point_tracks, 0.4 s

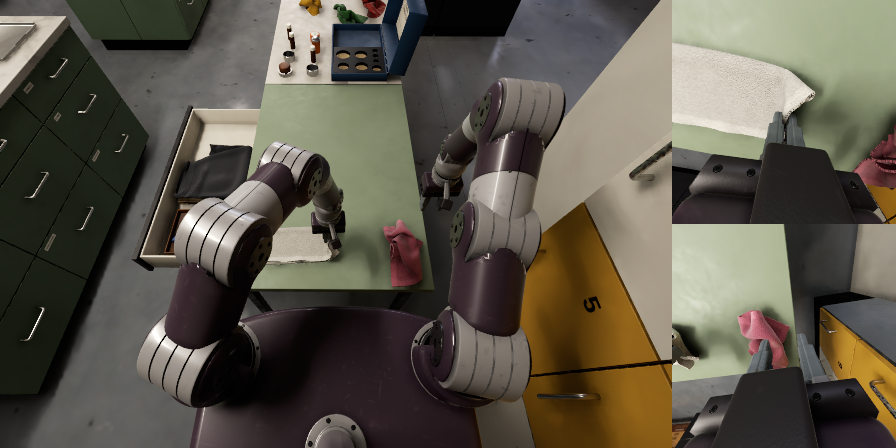R 275 -56 871, 0 50 87, 100 -3 1, 38. L -23 42 950, -2 49 87, 100 -5 4, 7. Base. Head 0 60. Camera 1023, 0 -50 -87
0: (442.8, 177.8, 0.767)
1: (420.1, 204.0, 0.871)
2: (440.0, 203.5, 0.872)
10: (327.3, 217.2, 0.845)
11: (331.9, 236.2, 0.950)
12: (323.2, 236.6, 0.949)
base: (0.000, 0.000, 0.000)
head: (0.000, 1.049)

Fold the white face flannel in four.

0: (442.7, 177.9, 0.767)
1: (420.1, 204.1, 0.871)
2: (440.0, 203.5, 0.871)
10: (302.5, 211.1, 0.810)
11: (316.3, 230.6, 0.913)
12: (309.1, 231.5, 0.916)
